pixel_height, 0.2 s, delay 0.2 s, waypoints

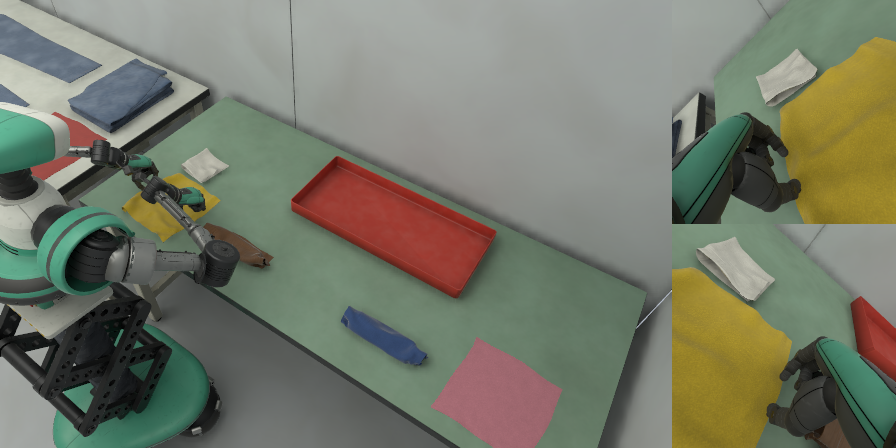R -437 1241 1114, 0 100 0, 63 0 77, 19, tips 15 23 124, 15 70 125, 6 44 74, -10 41 66, -21 39 59. L -611 1241 1246, 0 100 -1, -64 -1 -77, 18, tips 15 -24 124, 15 -70 125, 6 -44 74, -10 -40 66, -21 -39 60. Base. Camera 1274, 2 76 65, 100 -3 0

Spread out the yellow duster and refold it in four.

R192215019500500500501t500500500i500500499m500500500r500500500l500501499 L148185019500500500499t500500500i500500500m500500500r500500500l500500500 B501500500
